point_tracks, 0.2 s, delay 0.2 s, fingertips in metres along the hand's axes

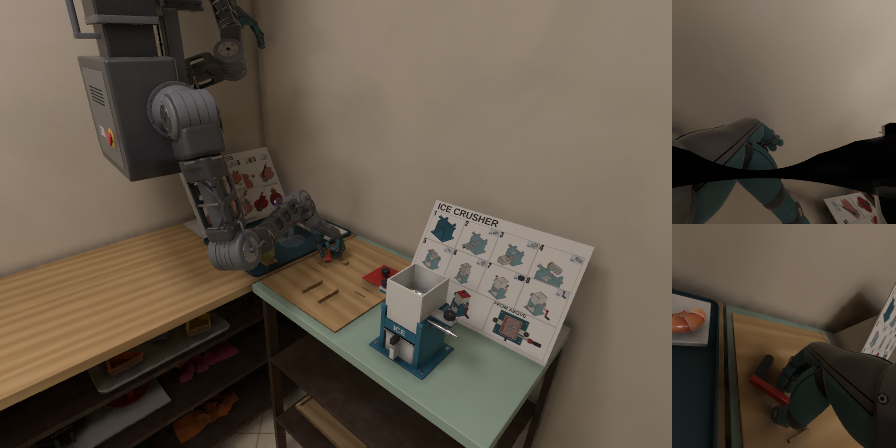R -24 104 1354, -2 92 40, 100 -1 6, 28, tips 15 25 125, 24 68 125, 6 68 125, -10 40 66. L -339 -696 1516, 0 91 42, -77 27 -58, 96, tips 15 12 123, 21 -106 124, 4 -106 125, -13 -107 122. Base. Camera 1551, 0 -91 -42
0: (328.5, 221.2, 1.306)
1: (321.3, 252.9, 1.352)
2: (335.1, 252.8, 1.355)
3 thumb: (0.015, 0.025, 0.125)
4 index: (0.024, 0.068, 0.125)
5 middle: (0.006, 0.068, 0.125)
6 ring: (-0.010, 0.040, 0.066)
10: (245.0, 9.3, 1.466)
11: (234.3, 44.4, 1.483)
12: (261.1, 44.3, 1.550)
13 thumb: (0.015, 0.012, 0.123)
14 index: (0.021, -0.106, 0.124)
15 middle: (0.004, -0.106, 0.125)
16 ring: (-0.013, -0.107, 0.122)
base: (0.000, 0.000, 0.000)

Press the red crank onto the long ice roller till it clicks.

0: (328.6, 221.1, 1.306)
1: (323.5, 252.9, 1.353)
2: (333.0, 252.8, 1.355)
3 thumb: (0.015, 0.034, 0.125)
4 index: (0.024, 0.061, 0.125)
5 middle: (0.006, 0.059, 0.126)
